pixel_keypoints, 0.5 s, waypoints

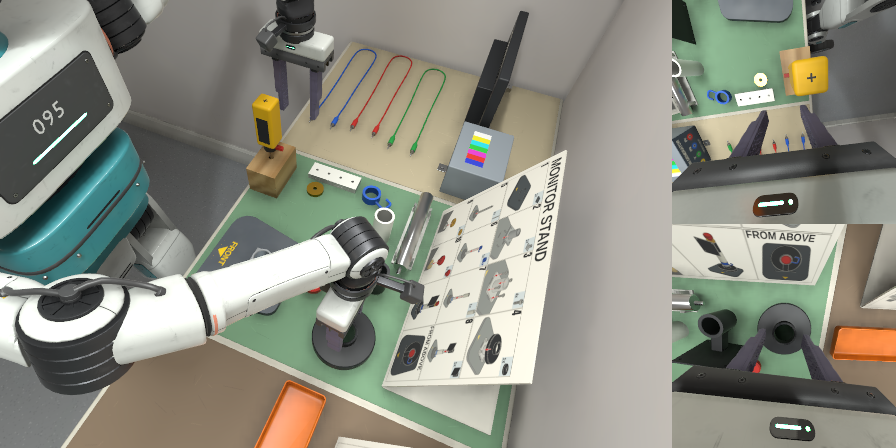R 17 176 740, -4 57 82, -48 71 -52, 67. L -77 -245 890, -4 57 82, -92 -34 19, 60. Base. Camera 770, 4 -57 -82

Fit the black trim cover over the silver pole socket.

R511617535519629530496689532 L461248500446317500480333500
